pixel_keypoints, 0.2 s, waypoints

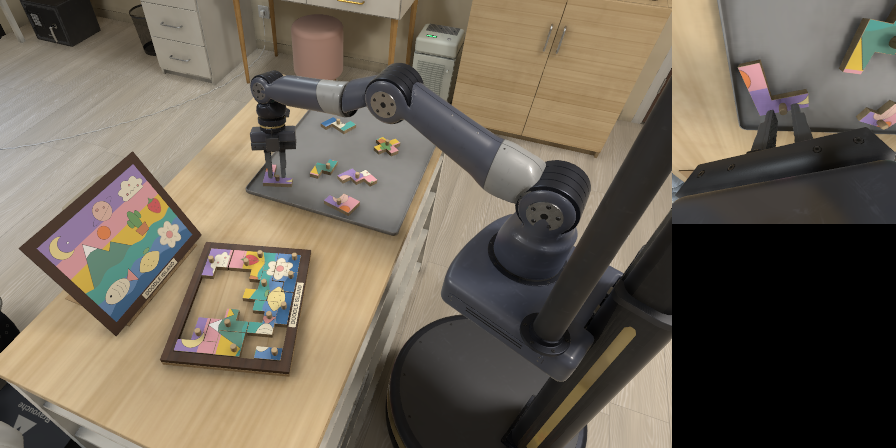R -155 -135 1239, 2 85 52, 100 -4 2, 23. Base. Camera 1645, 0 -69 -72

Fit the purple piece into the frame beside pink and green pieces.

R436361504432426504448425504 B500500500
